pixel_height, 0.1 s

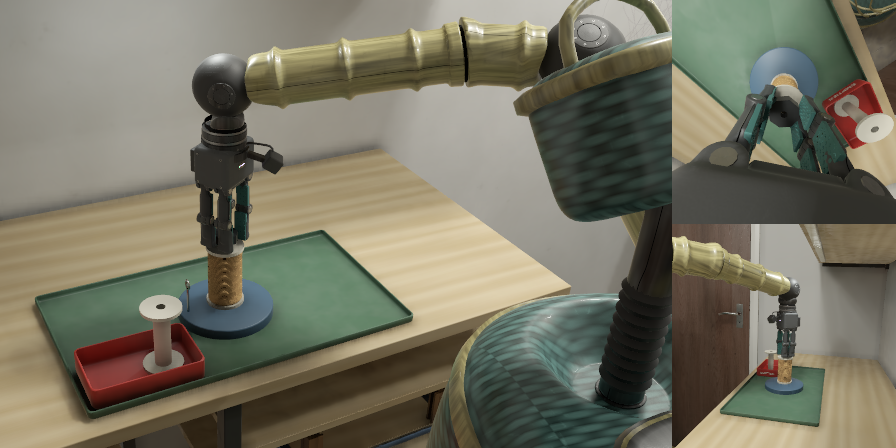R -128 656 1123, 0 100 0, -43 0 -90, 32. Camera 805, 3 49 87, 100 -6 0

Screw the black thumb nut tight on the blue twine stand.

R224231149500552499490
